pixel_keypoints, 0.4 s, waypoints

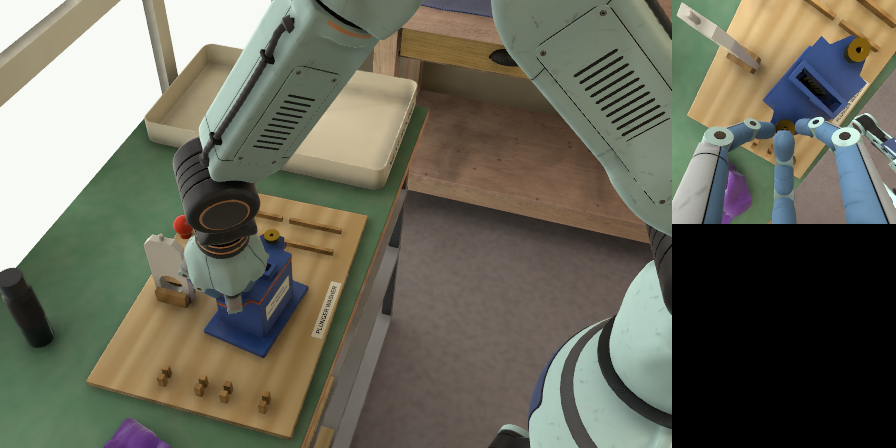R -137 92 864, -8 52 85, 97 25 -6, 24, tips 0 -20 142, 20 12 147, 15 -9 114. Base. Camera 814, 1 -69 -72

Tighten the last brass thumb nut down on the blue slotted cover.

R388537500376596500412611500t500497498i504502500m500500500 B500500500
